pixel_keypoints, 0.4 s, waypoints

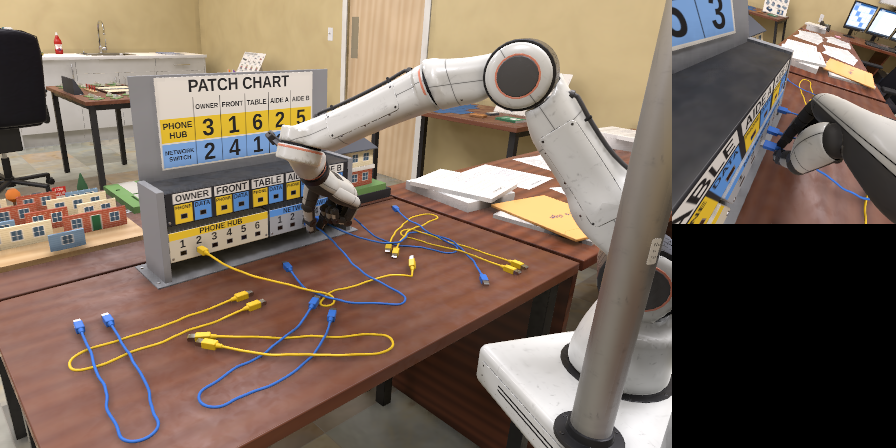R -46 2 1236, -27 75 60, 77 -21 60, 0, tips 21 53 177, 23 79 179, 9 61 106, -14 57 94, -30 55 84. Base. Camera 508, 2 -93 -36

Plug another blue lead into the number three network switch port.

R493440500t502522493i504478492m500500494r500500496l501501496 B500500500
